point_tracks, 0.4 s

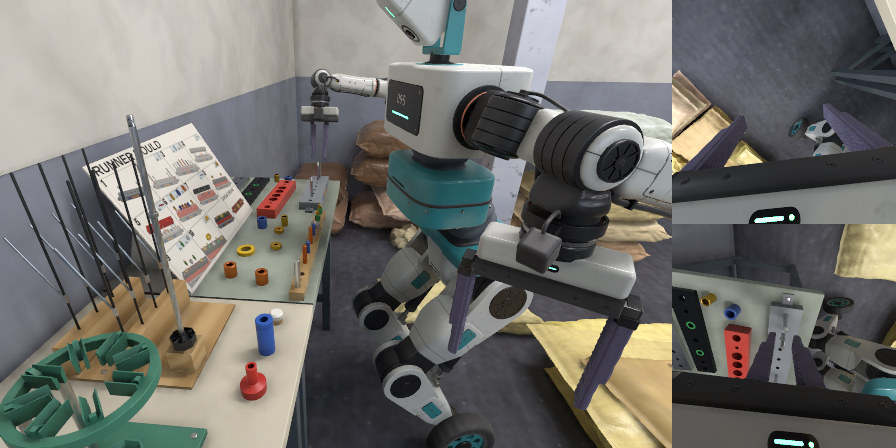R -62 -249 1266, -3 98 19, 100 5 -7, 28. L 213 168 418, -1 90 44, -83 -25 49, 128. Base. Camera 450, 1 -90 -44
0: (318.7, 119.8, 1.244)
1: (311.4, 154.0, 1.268)
2: (324.5, 154.4, 1.265)
10: (540.4, 281.0, 0.365)
11: (451.3, 338.1, 0.455)
12: (586.6, 394.8, 0.382)
base: (0.000, 0.000, 0.000)

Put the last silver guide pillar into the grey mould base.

0: (316.9, 112.8, 1.165)
1: (309.3, 149.4, 1.190)
2: (323.2, 149.8, 1.186)
10: (540.4, 281.1, 0.366)
11: (451.4, 338.3, 0.455)
12: (586.6, 394.8, 0.382)
